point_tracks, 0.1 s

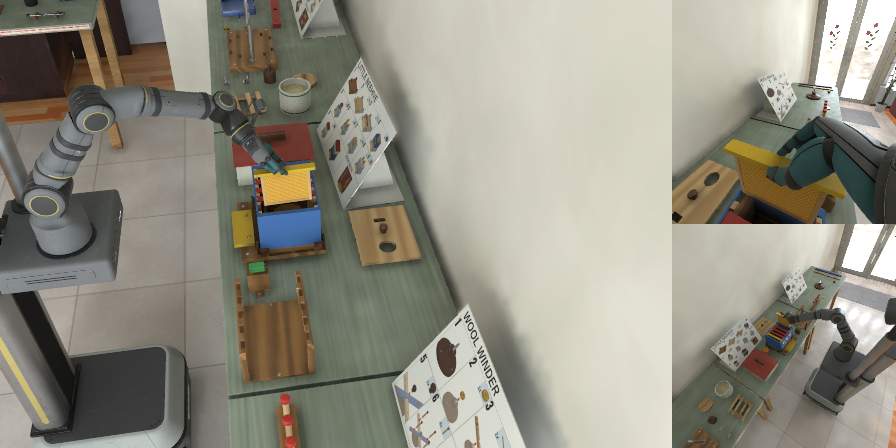R -133 -141 1681, 67 45 58, 16 68 -72, 8, tips 13 25 104, 13 53 105, 5 37 54. Base. Camera 1350, 0 -73 -69
0: (246.9, 142.4, 1.611)
1: (281.9, 164.0, 1.691)
2: (283.1, 170.7, 1.671)
3: (0.013, 0.025, 0.104)
4: (0.013, 0.053, 0.105)
5: (0.005, 0.037, 0.054)
base: (0.000, 0.000, 0.000)

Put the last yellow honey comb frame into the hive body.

0: (247.8, 142.8, 1.624)
1: (282.8, 165.0, 1.701)
2: (283.7, 169.8, 1.686)
3: (0.014, 0.033, 0.102)
4: (0.014, 0.046, 0.104)
5: (0.005, 0.037, 0.055)
